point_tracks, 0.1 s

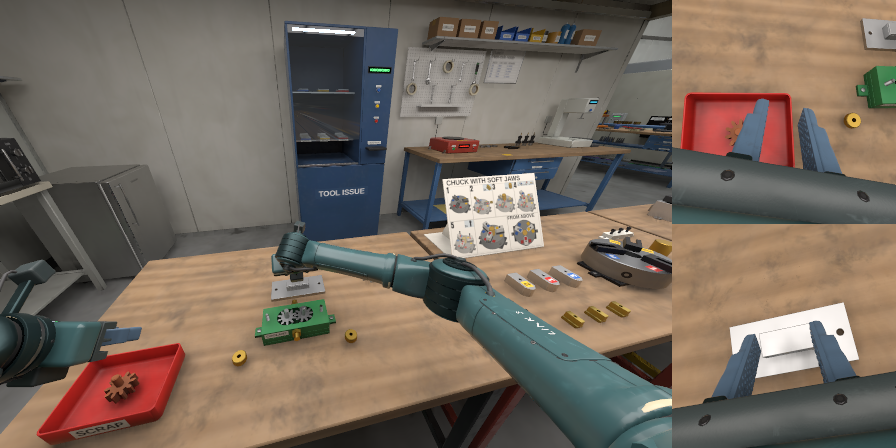R -115 135 653, -13 39 91, 98 -10 18, 48. L -363 185 377, 0 35 93, 100 0 0, 30. Base. Camera 505, 0 -89 -46
0: (294.1, 259.6, 0.543)
1: (283.7, 271.0, 0.647)
2: (307.4, 267.8, 0.659)
10: (27.6, 343.6, 0.265)
11: (133.9, 333.1, 0.377)
12: (104.3, 332.9, 0.377)
base: (0.000, 0.000, 0.000)

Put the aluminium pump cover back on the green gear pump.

0: (294.2, 264.9, 0.551)
1: (276.9, 276.2, 0.650)
2: (314.0, 271.1, 0.670)
10: (27.3, 343.7, 0.265)
11: (133.7, 333.2, 0.377)
12: (104.1, 333.0, 0.377)
